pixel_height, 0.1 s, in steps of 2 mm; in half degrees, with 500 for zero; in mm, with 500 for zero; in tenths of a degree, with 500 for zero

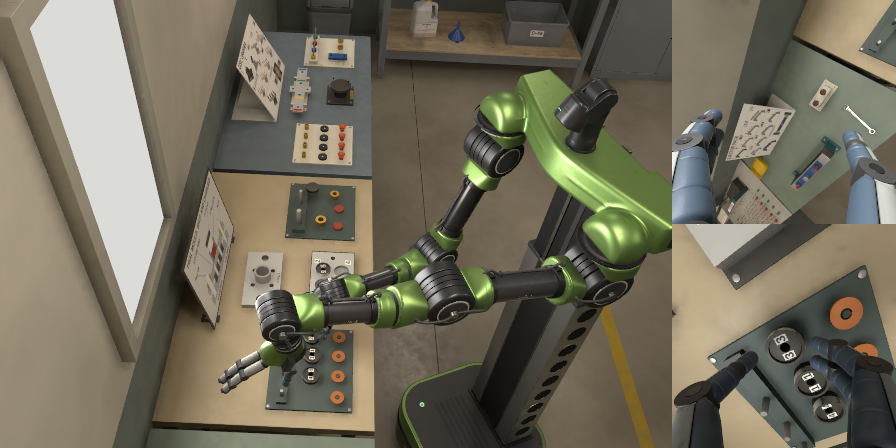R -12 1652 1100, 0 100 0, 89 0 -45, 56, tips 0 -37 145, 12 36 146, -12 36 146. L -119 1209 670, -47 87 -14, 81 49 32, 126, tips 0 75 145, 12 -74 147, -12 -74 147. Base. Camera 2561, 3 73 68, 100 -4 0

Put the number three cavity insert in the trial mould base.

R311330448500500500501t500500500i500500500m500500500 L256381676500500500500 B500500500
